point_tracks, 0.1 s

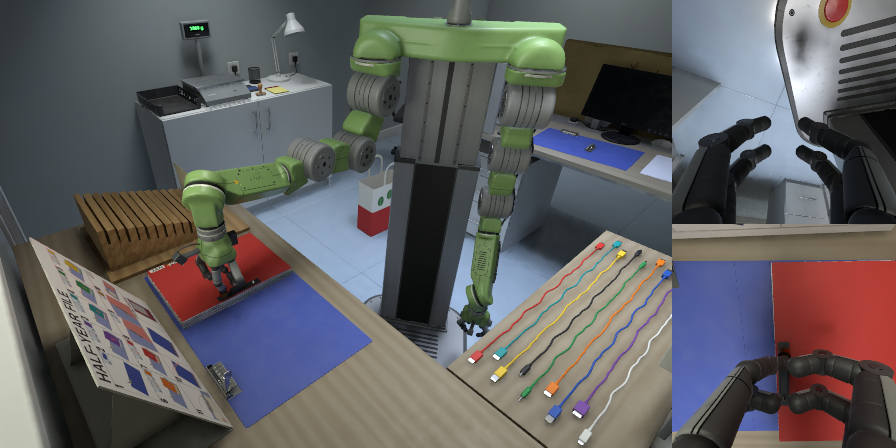R -266 146 967, -1 83 55, -66 -42 62, 0, tips 0 0 147, 18 11 108, -18 11 108, -18 -11 108. L 515 389 1551, 18 62 76, -87 -26 41, 29, tips 18 23 146, 18 -22 147, -18 -22 147, -18 22 147. Base. Camera 1576, 1 -84 -55
0: (213.4, 244.2, 0.901)
1: (223.2, 287.8, 0.961)
2: (219.1, 283.4, 0.973)
3: (0.000, 0.000, 0.147)
4: (0.018, 0.011, 0.108)
5: (-0.018, 0.011, 0.108)
6: (-0.018, -0.011, 0.108)
10: (475.2, 312.2, 1.459)
11: (466.0, 324.5, 1.561)
12: (479.3, 329.3, 1.540)
13: (0.018, 0.023, 0.146)
14: (0.018, -0.022, 0.147)
15: (-0.018, -0.022, 0.147)
16: (-0.018, 0.022, 0.147)
base: (0.000, 0.000, 0.000)

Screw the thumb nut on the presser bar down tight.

0: (214.0, 247.1, 0.905)
1: (224.0, 290.2, 0.966)
2: (219.3, 286.0, 0.977)
10: (475.2, 312.3, 1.459)
11: (466.0, 324.5, 1.561)
12: (479.3, 329.3, 1.541)
13: (0.018, 0.023, 0.147)
14: (0.018, -0.023, 0.147)
15: (-0.018, -0.023, 0.147)
16: (-0.018, 0.023, 0.147)
